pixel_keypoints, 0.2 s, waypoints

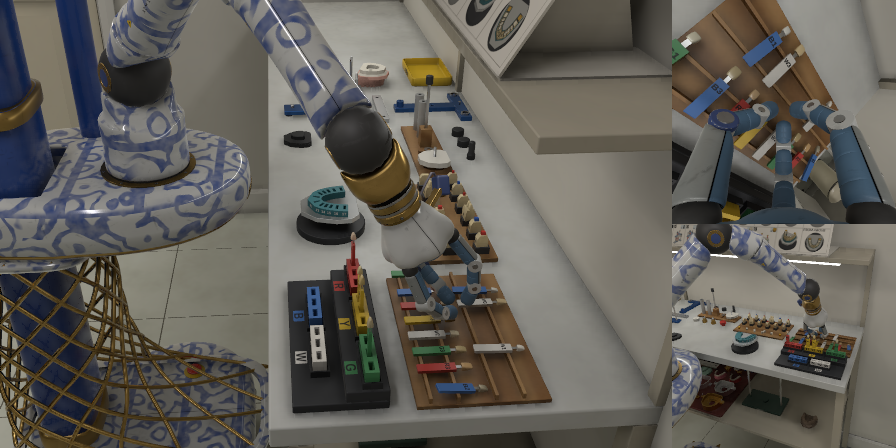R 149 95 904, 49 75 44, 41 25 -88, 15, tips 0 -15 147, 13 8 147, -14 7 146. Base. Camera 596, 0 -86 -52

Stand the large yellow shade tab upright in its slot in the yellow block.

R582508506609609508626625504t500500500 B500500500
